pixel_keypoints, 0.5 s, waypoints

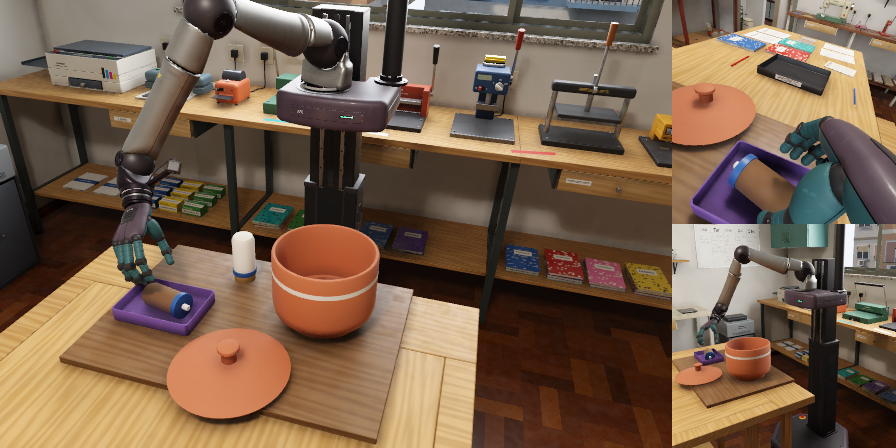R -360 89 1051, 38 89 27, -21 36 -91, 67, tips 15 6 124, 21 87 125, 4 88 125, -13 88 122, -27 89 109. Base. Camera 717, 4 -87 -49

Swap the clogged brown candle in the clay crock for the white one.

R359413499363485509380502528t500500500i500500500m500499500r500500499l500502500 B500500500
